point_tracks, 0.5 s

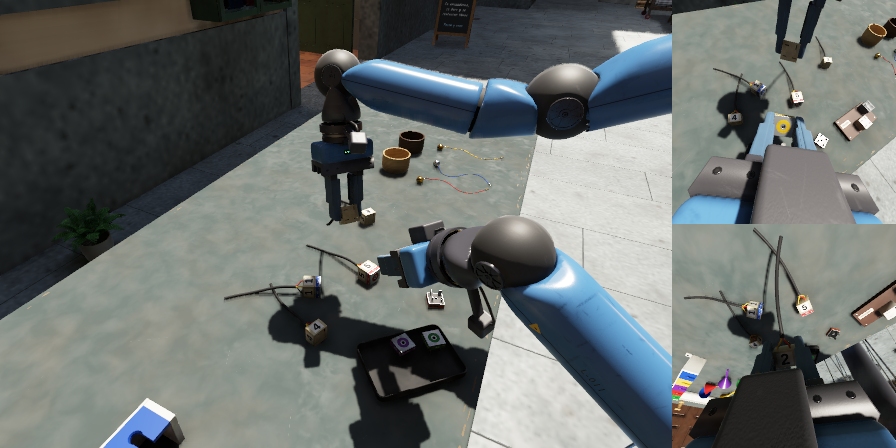R 16 -24 700, 6 93 36, 90 -20 39, 30. L 90 56 591, -36 12 93, 90 -23 38, 28. Camera 550, 1 -81 -58
0: (340.7, 141.0, 0.658)
1: (331.6, 212.3, 0.691)
2: (356.7, 206.9, 0.710)
10: (445.2, 257.2, 0.480)
11: (408.8, 256.1, 0.600)
12: (381.8, 264.8, 0.582)

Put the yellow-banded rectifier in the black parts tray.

0: (380.9, 148.9, 0.687)
1: (367.2, 212.4, 0.738)
2: (380.6, 207.1, 0.758)
10: (473.9, 300.0, 0.472)
11: (438.8, 320.0, 0.581)
12: (419.2, 329.1, 0.567)
